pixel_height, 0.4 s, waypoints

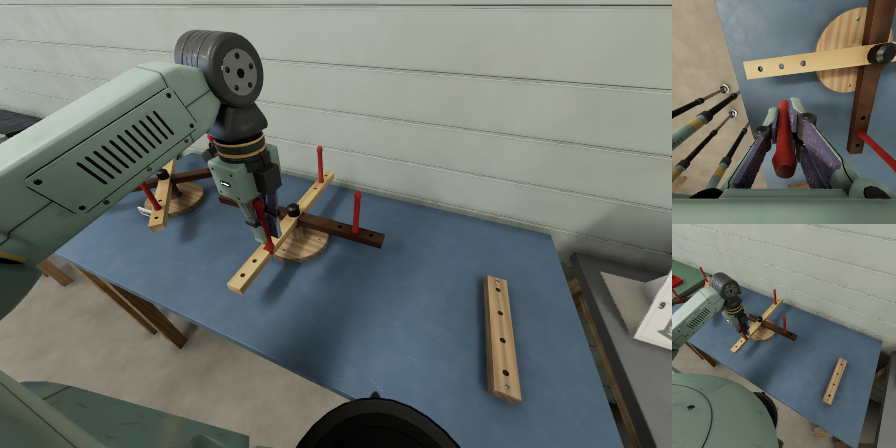R -127 299 314, 0 100 0, 49 0 87, 11. Base. Head 23 42. Camera 502, 0 67 74, 100 0 0

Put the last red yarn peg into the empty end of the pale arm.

R245235168500486500496
